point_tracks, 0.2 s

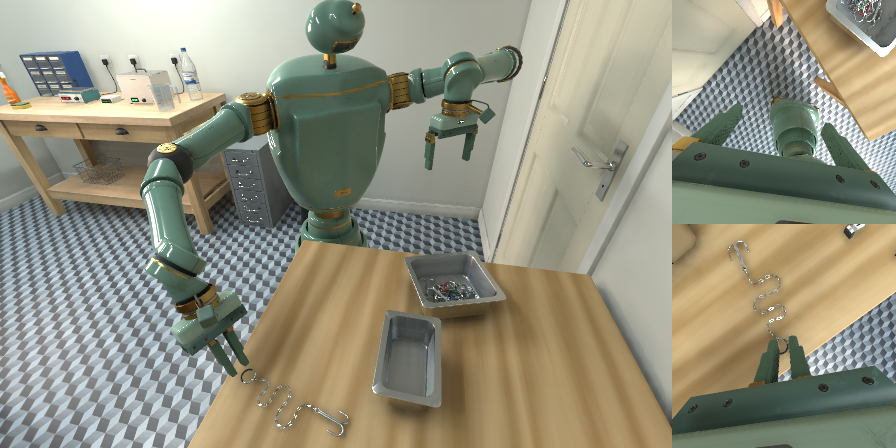R -180 253 588, 39 88 25, -64 46 -62, 15. L 295 -169 859, 5 83 56, -92 26 -29, 110. Camera 585, -5 -83 -56
0: (202.4, 308.3, 0.558)
1: (243.2, 355.9, 0.599)
2: (227.1, 369.9, 0.577)
10: (454.0, 112.8, 0.792)
11: (426.3, 164.0, 0.840)
12: (466.6, 154.2, 0.878)

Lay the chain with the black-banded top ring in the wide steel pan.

0: (203.3, 309.9, 0.560)
1: (243.7, 357.3, 0.601)
2: (227.7, 371.3, 0.579)
10: (454.0, 112.9, 0.792)
11: (426.3, 164.0, 0.840)
12: (466.6, 154.3, 0.878)
